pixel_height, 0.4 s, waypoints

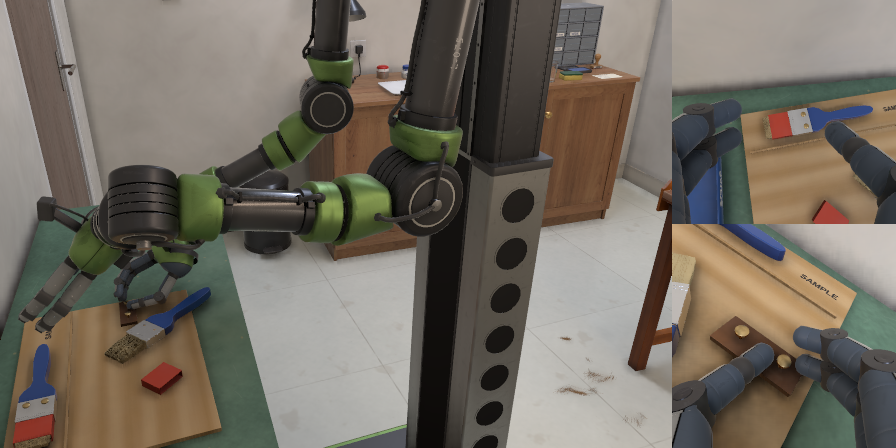R -405 644 971, -67 45 -59, -74 -39 55, 14, tips 0 -16 145, 12 15 146, -12 15 146. L -375 434 651, -70 71 -6, -8 0 100, 61, tips 0 39 146, 12 -39 147, -12 -39 147. Base. Camera 677, 0 45 89, 100 1 0

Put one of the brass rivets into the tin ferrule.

R128298030500500500491t500504500i500496500m500496500 L048299243500500500501t500500500i500500500m500500500 B500500500
